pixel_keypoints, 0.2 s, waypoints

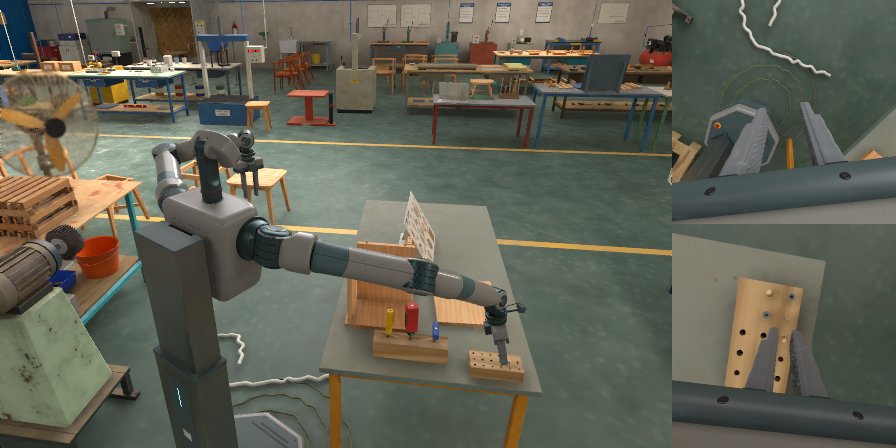R 583 469 1616, 27 88 39, -15 43 -89, 16. L -390 -136 2130, 1 90 43, 81 -26 53, 42. Base. Camera 1220, -1 -90 -44

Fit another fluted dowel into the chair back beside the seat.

R661657500664693500666703500 L412417500 B500500500
